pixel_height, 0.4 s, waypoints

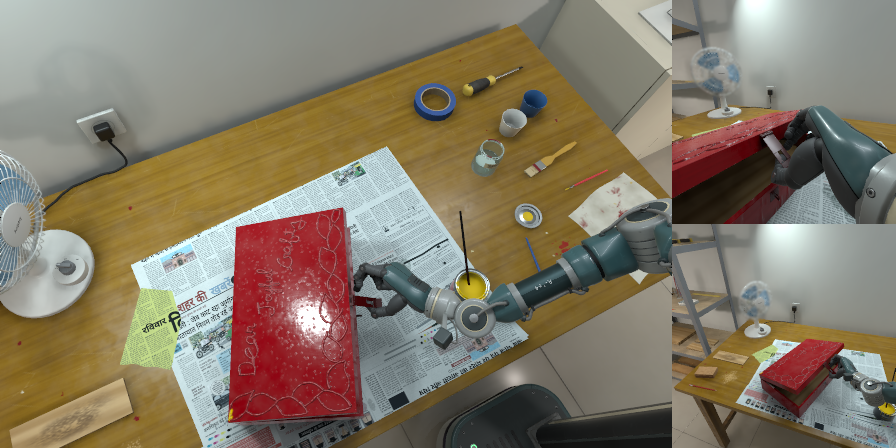R 69 907 282, -77 63 -5, -42 -45 79, 23, tips 17 24 107, 18 68 107, 3 57 126, -10 40 66, -21 39 60. Camera 1054, 2 90 43, 100 -2 0

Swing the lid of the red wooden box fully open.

R342282234514488509499t500501499i500500500m500500500r500500500l500500499
